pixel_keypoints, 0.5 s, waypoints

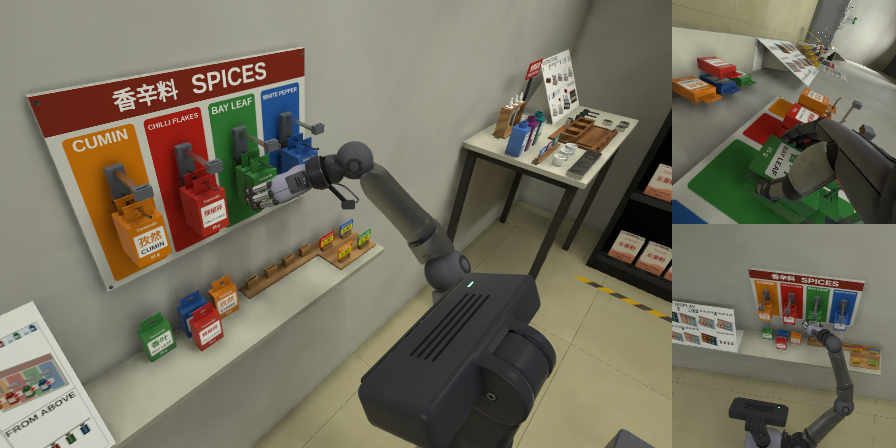R -143 -56 802, -66 6 75, -67 41 -62, 54, tips 12 6 104, 18 73 105, 4 73 105, -10 73 102. Base. Camera 1522, 4 -81 -58

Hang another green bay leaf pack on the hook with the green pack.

R463445503439449497417464508t500507500i500496500m500496500r499498500 B501500500
